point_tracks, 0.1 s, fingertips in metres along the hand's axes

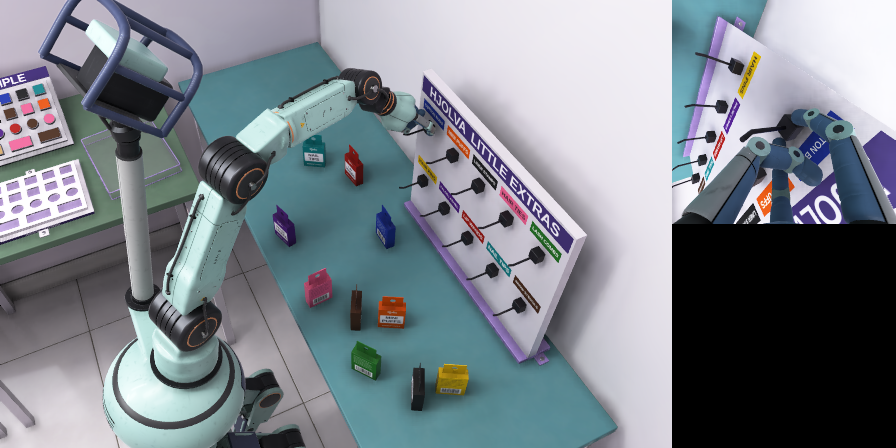R 208 -234 1575, 63 24 74, 65 -69 -33, 33, tips 0 28 101, 22 6 149, -22 6 149. Base. Camera 2231, -2 -64 -76
0: (392.9, 108.1, 1.486)
1: (413.3, 134.4, 1.584)
2: (428.6, 118.3, 1.566)
3 thumb: (0.000, 0.028, 0.101)
4 index: (0.022, 0.006, 0.149)
5 middle: (-0.022, 0.006, 0.149)
base: (0.000, 0.000, 0.000)

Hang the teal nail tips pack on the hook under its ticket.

0: (392.7, 108.0, 1.486)
1: (412.0, 135.6, 1.584)
2: (429.6, 116.9, 1.564)
3 thumb: (0.000, 0.028, 0.102)
4 index: (0.026, 0.012, 0.149)
5 middle: (-0.026, 0.012, 0.149)
